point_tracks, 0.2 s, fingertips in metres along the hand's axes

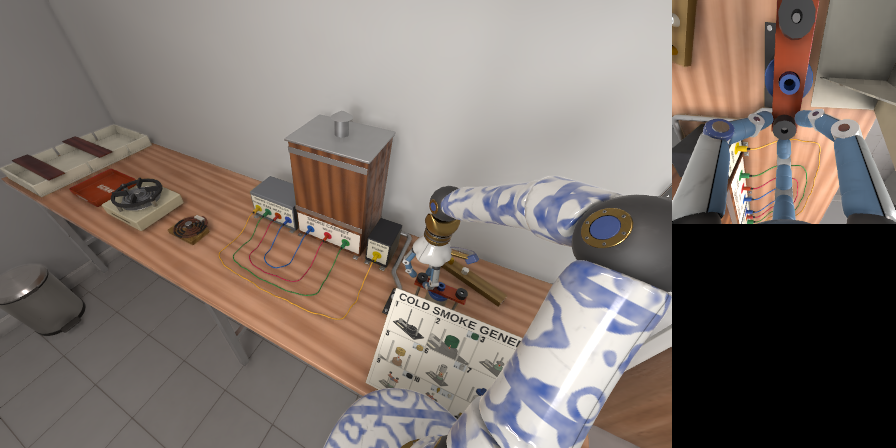R 236 141 765, 0 73 68, -81 41 -43, 31, tips 0 -23 147, 20 11 147, -21 12 146. Base. Camera 1609, 0 -73 -69
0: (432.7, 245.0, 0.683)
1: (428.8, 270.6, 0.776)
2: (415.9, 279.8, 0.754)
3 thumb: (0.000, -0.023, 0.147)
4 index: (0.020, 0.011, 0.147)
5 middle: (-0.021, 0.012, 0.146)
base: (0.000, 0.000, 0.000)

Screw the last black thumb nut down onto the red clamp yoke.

0: (432.7, 245.6, 0.682)
1: (426.2, 270.4, 0.777)
2: (418.4, 280.6, 0.753)
3 thumb: (0.000, -0.018, 0.147)
4 index: (0.015, 0.009, 0.147)
5 middle: (-0.017, 0.010, 0.146)
